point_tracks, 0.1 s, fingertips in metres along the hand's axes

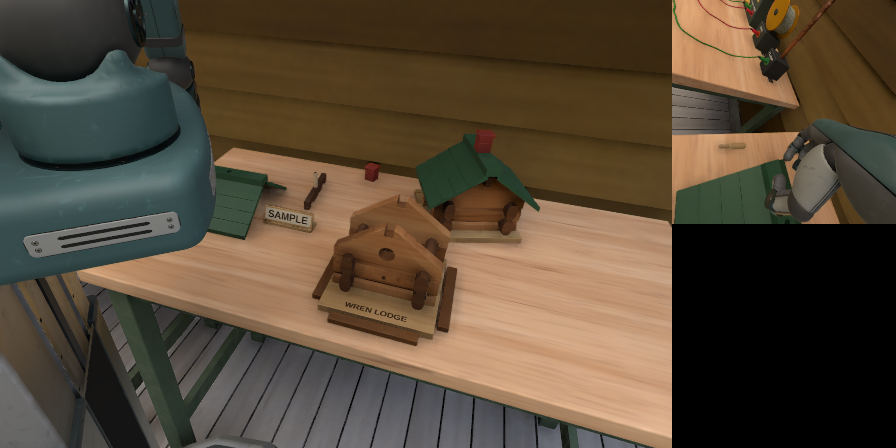R -325 -157 946, 11 82 56, -34 -50 80, 13, tips 17 28 106, 18 67 108, 6 43 74. Base. Camera 1375, 2 -82 -57
0: (175.7, 102.6, 0.879)
1: (193.2, 157.0, 0.933)
2: (192.2, 151.8, 0.959)
3 thumb: (0.017, 0.028, 0.106)
4 index: (0.018, 0.067, 0.108)
5 middle: (0.006, 0.043, 0.074)
base: (0.000, 0.000, 0.000)

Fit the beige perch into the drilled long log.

0: (161.9, 108.3, 0.892)
1: (185.0, 159.3, 0.954)
2: (182.1, 154.1, 0.978)
3 thumb: (0.018, 0.027, 0.106)
4 index: (0.018, 0.067, 0.107)
5 middle: (0.006, 0.044, 0.075)
